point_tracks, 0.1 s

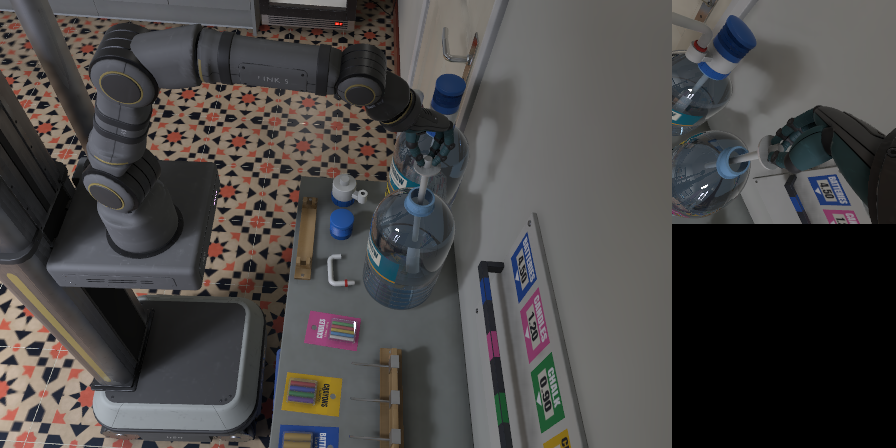R 150 -106 841, 10 68 73, 95 -27 12, 7, tips 13 27 104, 21 47 105, 6 48 105. Base. Camera 1010, 5 -58 -81
0: (429.9, 94.3, 0.754)
1: (419.6, 160.0, 0.839)
2: (435.3, 155.6, 0.843)
3: (0.013, 0.027, 0.104)
4: (0.021, 0.047, 0.105)
5: (0.006, 0.048, 0.105)
base: (0.000, 0.000, 0.000)

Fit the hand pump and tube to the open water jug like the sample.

0: (430.9, 116.4, 0.785)
1: (421.0, 176.8, 0.872)
2: (431.1, 172.7, 0.877)
3: (0.014, 0.048, 0.096)
4: (0.018, 0.038, 0.101)
5: (0.005, 0.038, 0.100)
